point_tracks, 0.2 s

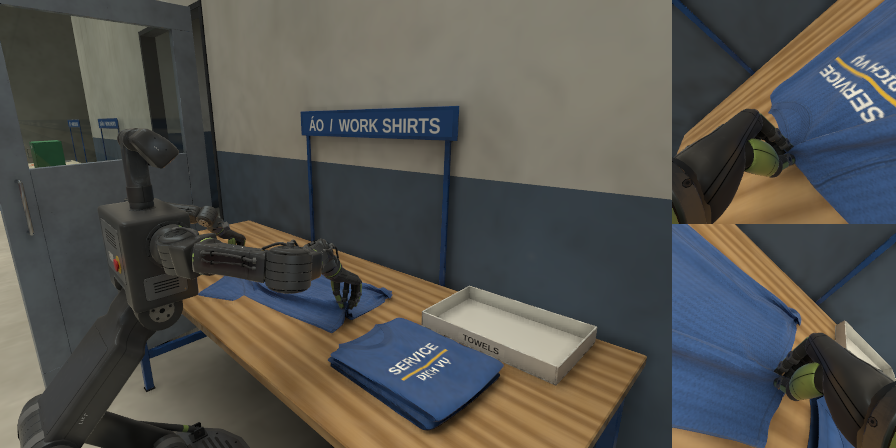R 25 244 1250, 4 96 26, 71 -21 67, 0, tips 14 37 125, 21 51 126, 3 50 126, -13 47 122, -28 49 110. L -401 139 1670, 4 96 27, -71 21 -68, 1, tips 15 -35 125, 21 -51 126, 3 -50 125, -13 -48 122, -27 -49 109. Base. Camera 619, -3 -96 -26
0: (342.0, 265.8, 1.218)
1: (341.0, 303.6, 1.243)
2: (345.5, 301.3, 1.256)
3: (0.014, 0.037, 0.125)
4: (0.021, 0.051, 0.126)
5: (0.003, 0.050, 0.126)
6: (-0.013, 0.047, 0.122)
7: (-0.028, 0.049, 0.110)
10: (234.2, 228.8, 1.638)
11: (235.0, 257.6, 1.663)
12: (239.4, 256.2, 1.677)
13: (0.015, -0.035, 0.125)
14: (0.021, -0.051, 0.126)
15: (0.003, -0.050, 0.125)
16: (-0.013, -0.048, 0.122)
17: (-0.027, -0.049, 0.109)
base: (0.000, 0.000, 0.000)

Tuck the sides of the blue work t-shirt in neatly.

0: (347.1, 257.7, 1.227)
1: (346.0, 295.3, 1.252)
2: (350.5, 293.2, 1.265)
3: (0.020, 0.076, 0.103)
4: (0.019, 0.027, 0.113)
5: (0.005, 0.038, 0.119)
10: (238.5, 222.9, 1.648)
11: (239.3, 251.6, 1.673)
12: (243.5, 250.3, 1.687)
13: (0.020, -0.076, 0.104)
14: (0.018, -0.028, 0.115)
15: (0.005, -0.041, 0.120)
16: (-0.013, -0.047, 0.122)
17: (-0.027, -0.048, 0.109)
